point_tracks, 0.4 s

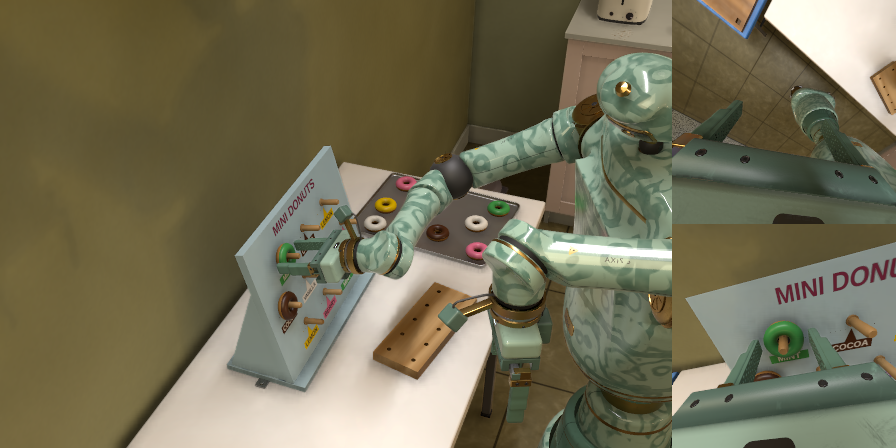R -84 63 1641, -87 3 49, 39 -56 73, 66. L 227 206 1126, 4 80 60, -1 -60 80, 110. Base. Camera 1279, -4 -80 -60
0: (345.8, 254.8, 1.581)
1: (281.9, 268.9, 1.609)
2: (300.9, 242.8, 1.672)
10: (514.2, 311.0, 1.054)
11: (497.9, 343.0, 1.178)
12: (515.0, 415.8, 1.074)
base: (0.000, 0.000, 0.000)

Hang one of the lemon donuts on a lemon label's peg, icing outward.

0: (378.7, 238.1, 1.595)
1: (319.5, 262.1, 1.633)
2: (336.6, 236.2, 1.695)
10: (514.6, 310.9, 1.054)
11: (498.2, 343.0, 1.178)
12: (515.4, 415.8, 1.074)
